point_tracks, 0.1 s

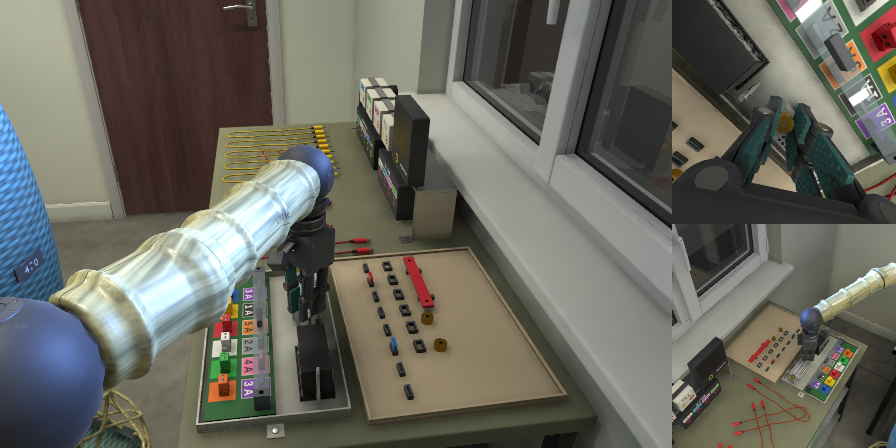R -48 128 889, -1 86 52, -68 -38 63, 16. Base. Camera 620, 0 -86 -51
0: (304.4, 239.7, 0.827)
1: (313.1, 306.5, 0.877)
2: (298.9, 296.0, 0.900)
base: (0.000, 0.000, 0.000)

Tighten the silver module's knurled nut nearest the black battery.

0: (304.4, 239.5, 0.826)
1: (307.7, 304.7, 0.880)
2: (304.2, 297.3, 0.896)
